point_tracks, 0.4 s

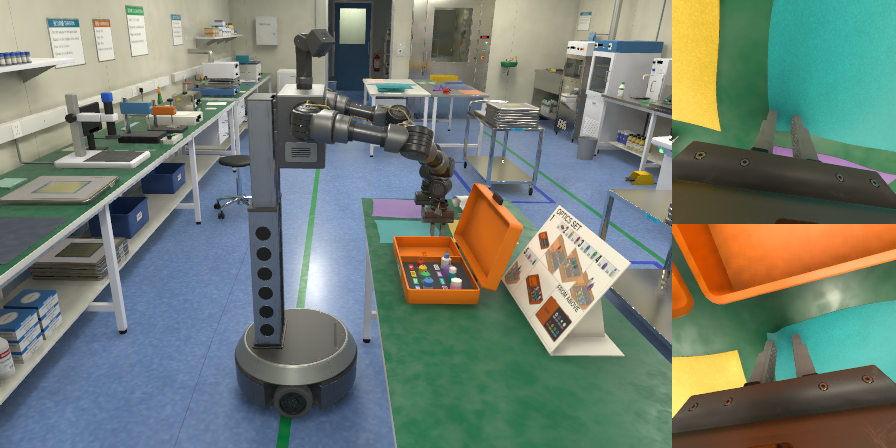R 392 56 1999, -1 93 36, -100 -1 0, 23. L 388 -18 2190, -1 93 36, -100 -1 0, 21. Base. Camera 784, 1 -93 -36
0: (437.9, 208.3, 1.957)
1: (441.0, 237.4, 1.999)
2: (430.0, 237.3, 1.999)
10: (427.9, 191.9, 2.147)
11: (421.0, 218.7, 2.190)
12: (430.5, 218.8, 2.190)
base: (0.000, 0.000, 0.000)

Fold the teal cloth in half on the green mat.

0: (436.5, 208.8, 1.957)
1: (438.3, 237.9, 2.000)
2: (429.7, 237.8, 2.000)
10: (426.7, 192.4, 2.148)
11: (420.5, 219.1, 2.192)
12: (428.4, 219.2, 2.192)
